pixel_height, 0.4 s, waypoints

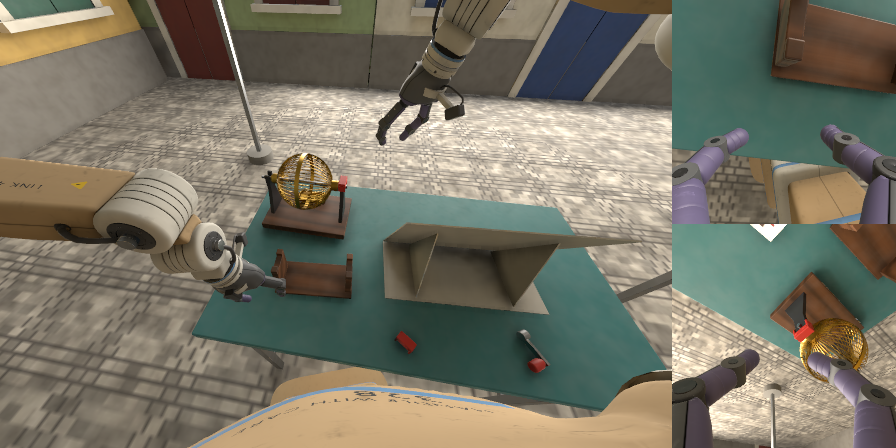R 129 249 467, -24 94 25, -87 -9 -49, 42, tips 0 -30 146, 0 29 147. L -162 483 206, 15 98 13, 98 -16 10, 63, tips 0 40 146, 0 -39 147. Base. Camera 593, 0 76 65, 100 0 0

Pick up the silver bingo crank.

R394136343500500500501t500500500i500500500 L263294109500500500501t500501500i500500500 B472489392
